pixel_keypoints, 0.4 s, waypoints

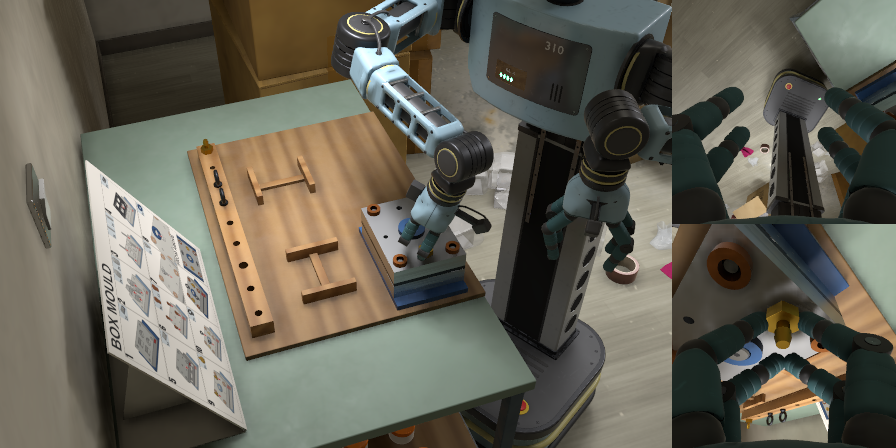R 140 32 1315, -24 60 76, -45 62 -64, 18, tips 19 -18 130, 19 17 130, -19 7 127, -19 -7 127. L 358 36 1103, 4 73 69, -94 -21 27, 61, tips 19 39 131, 19 -39 131, -19 -38 131, -19 38 131. Base. Camera 1037, -4 -73 -68

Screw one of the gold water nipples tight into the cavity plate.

R593468494595520495581520514t500508497i500487495m500497499r500503499 L761442500714525501775545499r500500500 B500500500
